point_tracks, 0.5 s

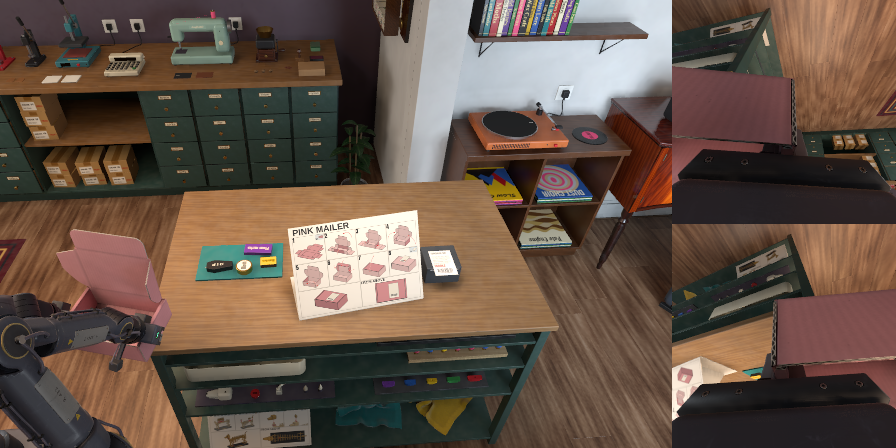R -494 307 1314, 8 34 94, -98 -13 13, 9. L -721 279 1344, 8 33 94, -98 -12 13, 9. Base. Camera 1249, 1 -75 -66
0: (133.0, 329.8, 1.202)
1: (159.1, 336.2, 1.312)
2: (149.1, 334.5, 1.316)
10: (49.4, 316.7, 1.231)
11: (72.1, 322.1, 1.346)
12: (81.7, 323.7, 1.342)
base: (0.000, 0.000, 0.000)

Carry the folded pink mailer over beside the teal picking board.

0: (132.6, 329.8, 1.201)
1: (158.5, 336.2, 1.312)
2: (149.0, 334.6, 1.316)
10: (49.2, 316.7, 1.231)
11: (72.0, 322.1, 1.346)
12: (81.3, 323.6, 1.342)
base: (0.035, 0.127, -0.279)
